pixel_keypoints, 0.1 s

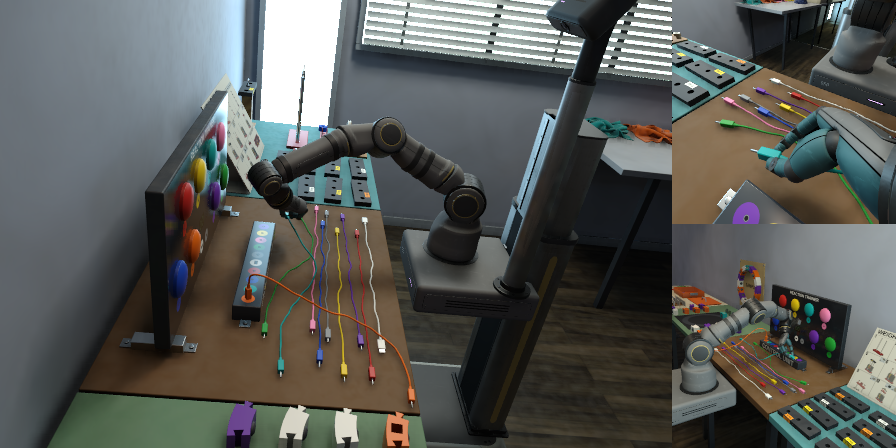R -125 -22 1378, -34 39 85, 94 17 30, 3, tips 13 28 104, 13 49 105, 5 37 56. Base. Camera 734, 12 -87 -48

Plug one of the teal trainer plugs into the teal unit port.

R463447472447486469452489467t501504499i501495498m500500501 B500500500
